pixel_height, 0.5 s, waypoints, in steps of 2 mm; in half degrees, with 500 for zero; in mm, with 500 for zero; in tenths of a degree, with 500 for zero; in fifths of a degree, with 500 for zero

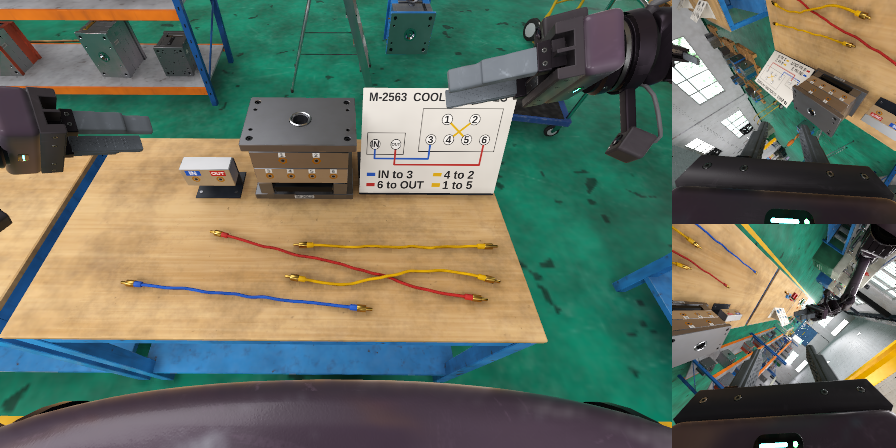R 133 194 306, -94 32 10, -31 -70 -64, 62. L -256 260 310, 68 47 57, -67 71 21, 45. Base. Head 0 56. Camera 1568, 0 83 56, 100 0 0

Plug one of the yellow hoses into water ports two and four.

R456113657446554499470 L195139618463454453487
